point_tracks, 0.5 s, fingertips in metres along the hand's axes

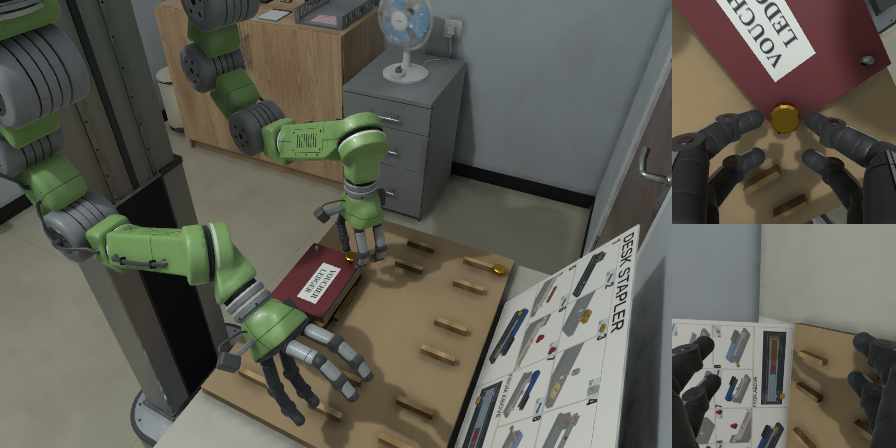R -10 229 660, 65 76 -4, -54 50 68, 114, tips 18 -65 147, 18 65 147, -18 65 147, -18 -65 146. L 48 53 975, 3 76 65, -42 -58 70, 32, tips 19 24 146, 18 -25 147, -18 -24 147, -18 24 147. Base. Camera 1619, -3 -76 -64
0: (269.2, 326.0, 0.665)
1: (355.7, 380.7, 0.614)
2: (302.7, 406.9, 0.706)
3 thumb: (0.018, -0.065, 0.147)
4 index: (0.018, 0.065, 0.147)
5 middle: (-0.018, 0.065, 0.147)
6 ring: (-0.018, -0.065, 0.146)
10: (359.5, 202.2, 0.897)
11: (353.1, 242.0, 0.993)
12: (365.3, 258.4, 0.957)
13 thumb: (0.019, 0.024, 0.146)
14 index: (0.018, -0.025, 0.147)
15 middle: (-0.018, -0.024, 0.147)
16 ring: (-0.018, 0.024, 0.147)
base: (0.000, 0.000, 0.000)

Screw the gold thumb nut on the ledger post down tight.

0: (269.3, 326.1, 0.664)
1: (355.8, 380.8, 0.614)
2: (302.8, 407.0, 0.706)
3 thumb: (0.018, -0.066, 0.147)
4 index: (0.018, 0.064, 0.147)
6 ring: (-0.018, -0.066, 0.146)
10: (349.8, 200.3, 0.907)
11: (337.8, 248.4, 0.985)
12: (362.6, 247.1, 0.986)
13 thumb: (0.019, 0.022, 0.146)
14 index: (0.018, -0.022, 0.147)
15 middle: (-0.018, -0.021, 0.147)
16 ring: (-0.018, 0.021, 0.147)
